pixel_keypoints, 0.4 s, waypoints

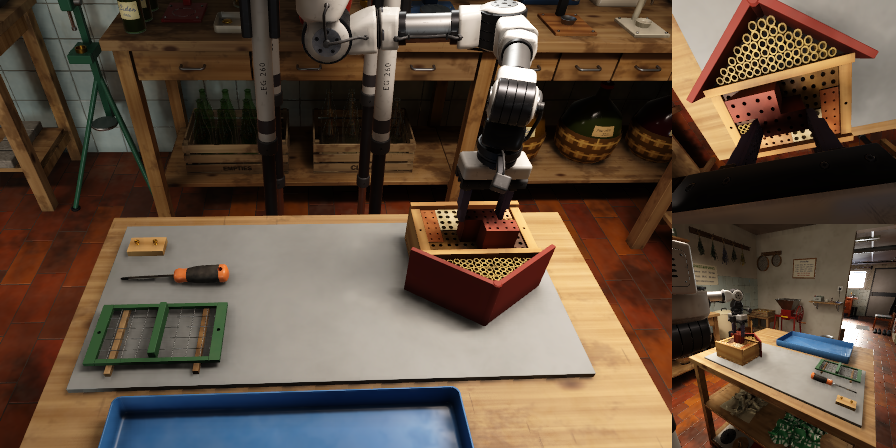R 261 -19 920, -2 74 68, -100 1 -5, 58. Base. Camera 754, 2 -74 -67

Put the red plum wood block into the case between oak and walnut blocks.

R652431533655507530619508530
